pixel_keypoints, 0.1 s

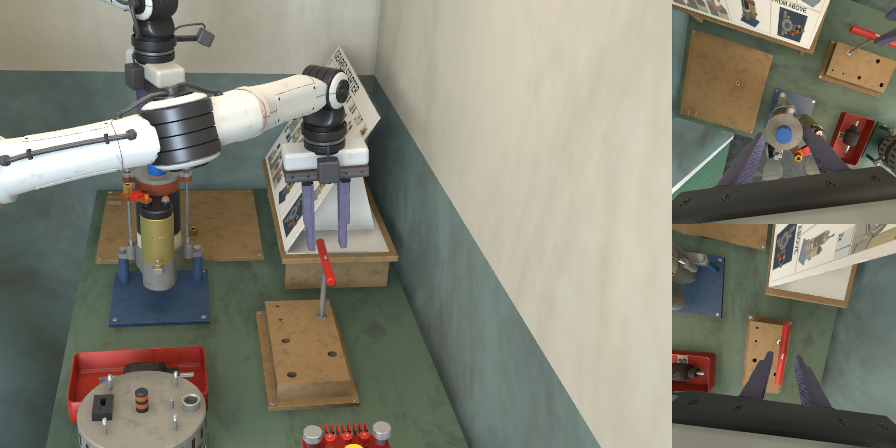R -15 26 1370, 2 88 48, 99 -9 13, 39. L -298 -116 1418, -7 88 47, 56 42 -71, 72. Base. Camera 846, 7 -88 -47

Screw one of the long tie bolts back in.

R488422500 L326286498345398509312380488 B500500500
